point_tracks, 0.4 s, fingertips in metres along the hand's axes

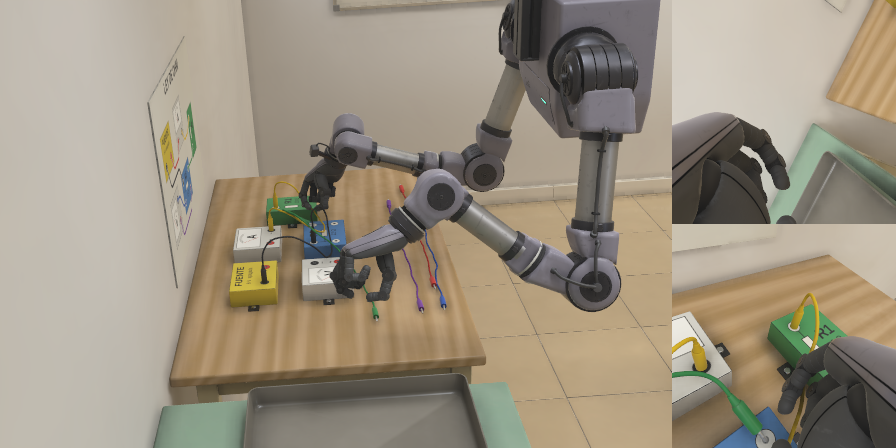R -52 -30 2066, -8 99 9, -49 -12 86, 10, tips 15 29 108, 22 64 110, 5 43 74, -11 40 66, -27 37 60. L 37 128 1404, -14 99 4, 98 15 -16, 10, tips 15 -29 108, 22 -64 109, 5 -44 74, -11 -40 66, -27 -38 59. Base. Camera 918, -6 -90 -42
0: (317.6, 161.2, 2.055)
1: (316.4, 211.2, 2.053)
2: (310.6, 209.9, 2.079)
3 thumb: (0.015, 0.029, 0.108)
4 index: (0.022, 0.064, 0.110)
5 middle: (0.005, 0.043, 0.074)
6 ring: (-0.011, 0.040, 0.066)
7 little: (-0.027, 0.037, 0.060)
10: (368.2, 228.9, 1.399)
11: (366.7, 302.1, 1.401)
12: (348.7, 299.2, 1.406)
13 thumb: (0.015, -0.029, 0.108)
14 index: (0.022, -0.064, 0.109)
15 middle: (0.005, -0.044, 0.074)
16 ring: (-0.011, -0.040, 0.066)
17 little: (-0.027, -0.038, 0.059)
base: (0.000, 0.000, 0.000)

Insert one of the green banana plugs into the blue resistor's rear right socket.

0: (297.4, 160.9, 2.039)
1: (310.0, 209.5, 2.053)
2: (306.1, 207.8, 2.080)
3 thumb: (0.015, 0.028, 0.108)
4 index: (0.022, 0.064, 0.109)
5 middle: (0.005, 0.043, 0.075)
6 ring: (-0.012, 0.040, 0.065)
7 little: (-0.027, 0.038, 0.059)
10: (368.1, 228.9, 1.399)
11: (366.7, 302.2, 1.401)
12: (348.5, 299.2, 1.406)
13 thumb: (0.014, -0.028, 0.108)
14 index: (0.023, -0.065, 0.109)
16 ring: (-0.012, -0.040, 0.065)
